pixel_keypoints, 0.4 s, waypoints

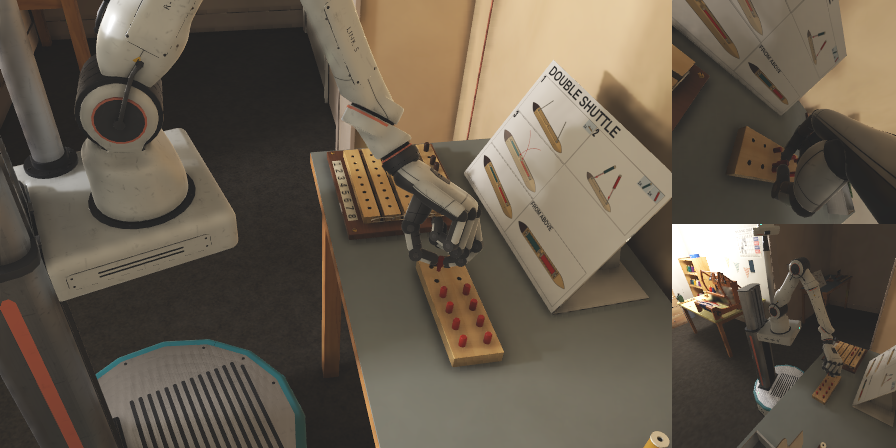R 181 77 1090, -5 97 24, 97 11 -22, 0, tips 25 52 154, 26 79 156, 10 62 92, -14 58 82, -31 58 74. Camera 834, 2 -76 -66

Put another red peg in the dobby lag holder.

R610455492598556493609558493t502510496i502489495m500502497r499502499l500501498
